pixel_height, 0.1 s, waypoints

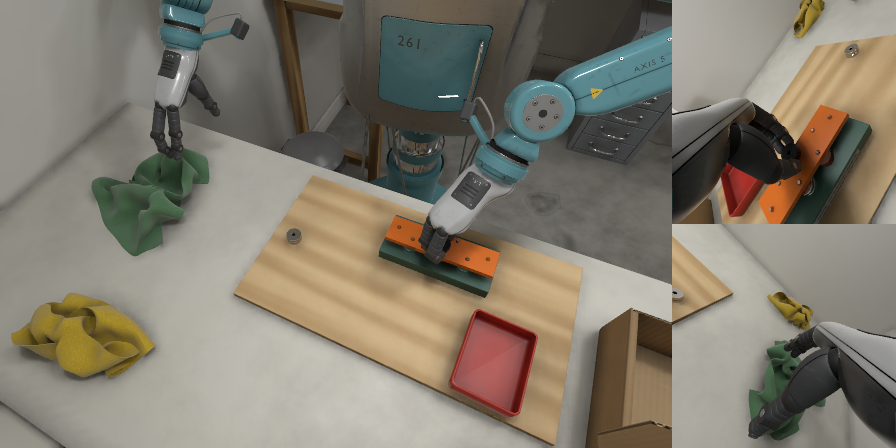R -272 463 524, 0 100 0, -44 0 -90, 96, tips 15 -12 123, 21 106 124, 4 106 125. L 138 510 311, 1 100 1, 73 -1 68, 20, tips 15 -30 124, 21 -65 125, 4 -64 125. Base. Camera 592, -4 83 56, 100 5 0

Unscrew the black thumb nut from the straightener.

R194130129500498500500 L442241081500425500486t502484495i499510497m500505498
